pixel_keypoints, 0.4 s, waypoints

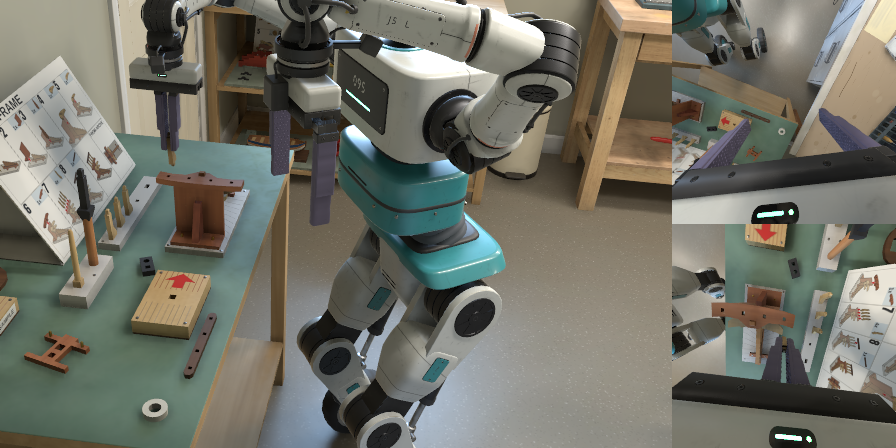R -333 -162 1483, -7 85 53, -99 -11 5, 8. L -49 -46 978, -5 84 53, 42 50 -76, 128. Base. Camera 864, 6 -84 -53

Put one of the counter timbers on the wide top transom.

R373290460380378462370377462 L465321500484488500442410500 B500500500
